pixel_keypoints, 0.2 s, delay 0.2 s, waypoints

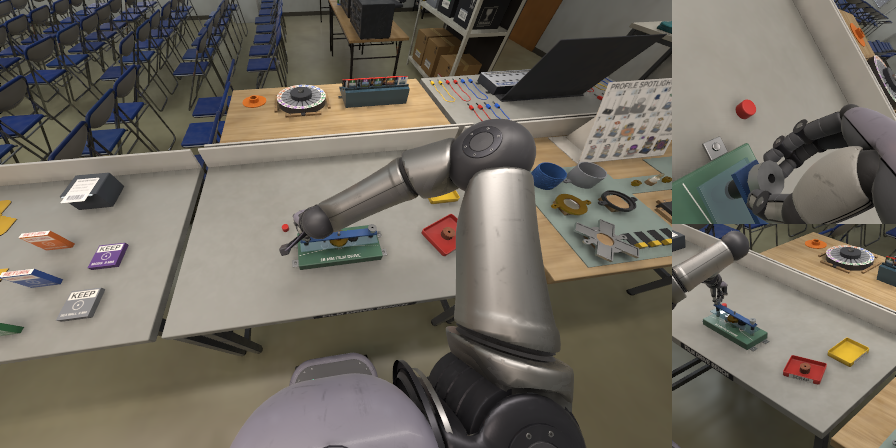R -91 30 644, 0 57 82, -46 -73 51, 20, tips 13 21 104, 20 54 105, 5 53 105, -8 34 55. Base. Head -8 55. Camera 1451, 0 -57 -82

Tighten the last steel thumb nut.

R462475499467520504468510493t501517496i498489497m499491497r500500497 B500500500 E505495
